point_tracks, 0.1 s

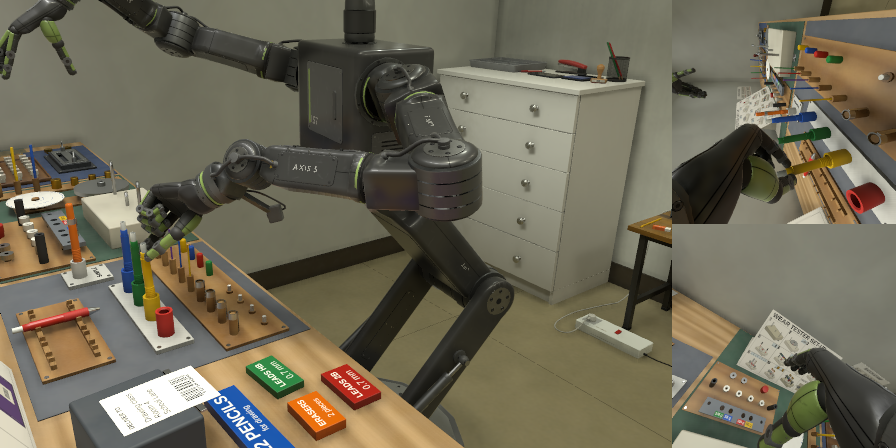R -579 -298 1203, 0 93 36, -90 16 -41, 96, tips 15 -12 123, 21 106 124, 4 106 125, -13 107 122, -28 104 102. L -296 41 973, -61 77 -15, 57 30 -77, 3, tips 15 -32 124, 17 -57 126, 7 -44 70, -10 -40 62, -21 -39 56. Base. Camera 505, 0 -93 -36
0: (26.9, 4.7, 1.160)
1: (69.9, 68.3, 1.227)
2: (4.7, 71.7, 1.180)
3: (0.015, -0.012, 0.123)
4: (0.021, 0.106, 0.124)
5: (0.004, 0.106, 0.125)
6: (-0.013, 0.107, 0.122)
7: (-0.028, 0.104, 0.102)
10: (196.7, 190.5, 0.991)
11: (149.8, 251.3, 0.964)
12: (145.0, 246.5, 0.982)
13: (0.015, -0.032, 0.124)
14: (0.017, -0.057, 0.126)
15: (0.007, -0.044, 0.070)
16: (-0.010, -0.040, 0.062)
17: (-0.021, -0.039, 0.056)
base: (0.000, 0.000, 0.000)

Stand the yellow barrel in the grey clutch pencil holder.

0: (27.0, 4.6, 1.160)
1: (70.0, 68.2, 1.227)
2: (4.8, 71.6, 1.180)
10: (192.6, 179.1, 0.982)
11: (146.4, 241.3, 0.950)
12: (139.0, 234.1, 0.978)
13: (0.015, -0.022, 0.124)
14: (0.016, -0.070, 0.125)
15: (0.007, -0.044, 0.071)
17: (-0.021, -0.039, 0.057)
